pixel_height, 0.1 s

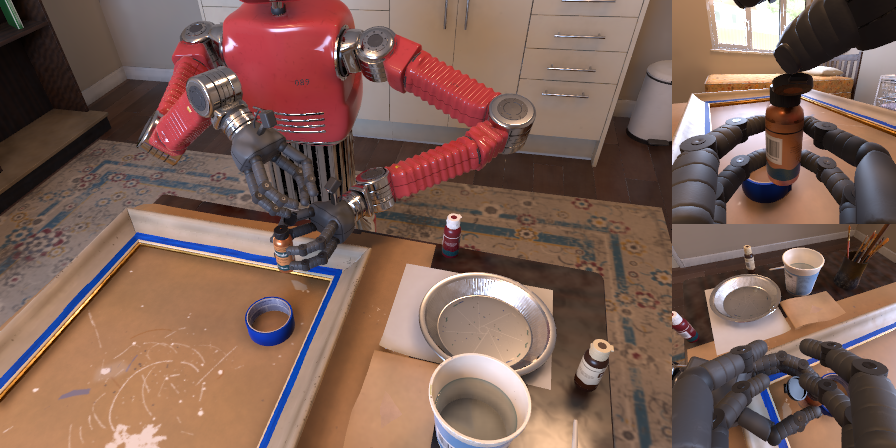R -101 497 660, 57 62 -54, -66 -5 -75, 28, tips 18 -22 147, 18 22 147, -18 22 147, -18 -22 147. L -131 592 637, -72 1 -69, -69 0 72, 27, tips 18 21 146, 18 -21 146, -18 -21 146, -18 21 146. Camera 714, -5 64 76, 100 7 0

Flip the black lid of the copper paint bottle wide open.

R297199216500500500501t500499500i500500500m500499500r500500500 L286250122500500500485t500475489i500535483m500534484r500467484
